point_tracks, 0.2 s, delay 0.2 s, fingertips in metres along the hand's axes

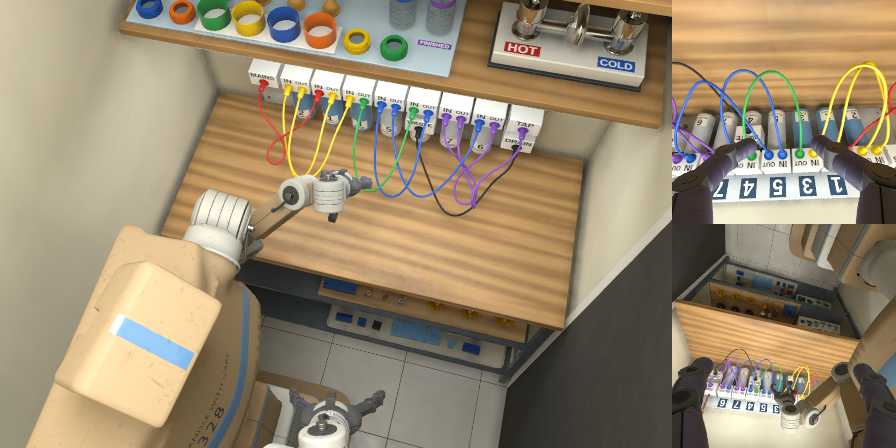R 1 292 1066, 7 -6 100, -100 -1 7, 126, tips 0 -74 146, 0 74 147. L 35 -117 1541, 21 -24 95, -96 -22 16, 49, tips 0 33 146, 0 -33 146. Base. Camera 1622, -6 -43 -90
0: (329.9, 420.7, 0.946)
1: (378.4, 395.2, 1.060)
2: (292.8, 393.2, 1.071)
3 thumb: (0.000, -0.074, 0.146)
4 index: (0.000, 0.074, 0.147)
10: (339.1, 184.5, 1.428)
11: (335.7, 172.8, 1.547)
12: (362.9, 178.6, 1.536)
13 thumb: (0.000, 0.033, 0.146)
14 index: (0.000, -0.033, 0.146)
base: (0.000, 0.000, 0.000)

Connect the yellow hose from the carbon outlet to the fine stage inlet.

0: (330.5, 419.4, 0.947)
1: (378.8, 394.0, 1.061)
2: (293.4, 391.9, 1.072)
10: (339.5, 184.1, 1.429)
11: (335.9, 172.4, 1.548)
12: (363.2, 178.2, 1.537)
14 index: (0.000, -0.034, 0.146)
